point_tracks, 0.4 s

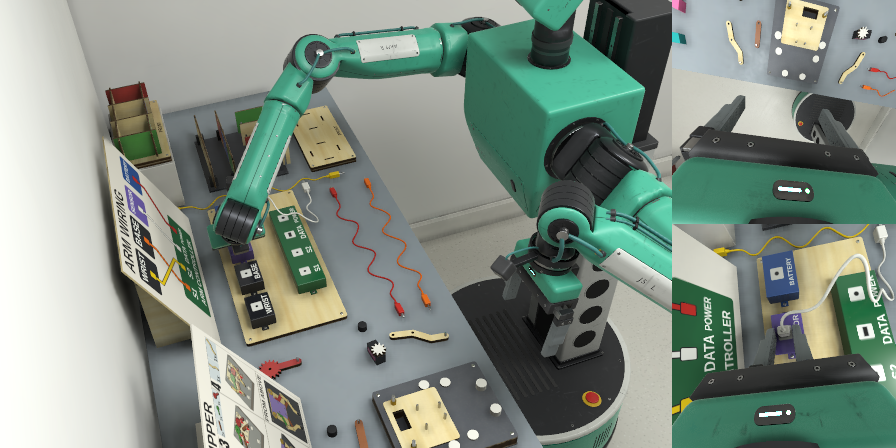R -218 32 1604, -14 18 97, 95 -26 19, 25. L 296 146 1131, -7 77 64, -31 -62 72, 110. Base. Camera 1143, -6 -74 -67
0: (235.3, 228.6, 1.487)
1: (224.5, 240.6, 1.600)
2: (244.7, 235.2, 1.608)
10: (548.3, 260.7, 1.055)
11: (508.1, 289.0, 1.178)
12: (550.6, 350.0, 1.085)
base: (0.000, 0.000, 0.000)

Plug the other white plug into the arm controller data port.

0: (235.4, 227.9, 1.482)
1: (223.7, 240.2, 1.594)
2: (245.6, 234.2, 1.603)
10: (545.1, 258.8, 1.059)
11: (511.6, 296.1, 1.167)
12: (541.7, 337.7, 1.103)
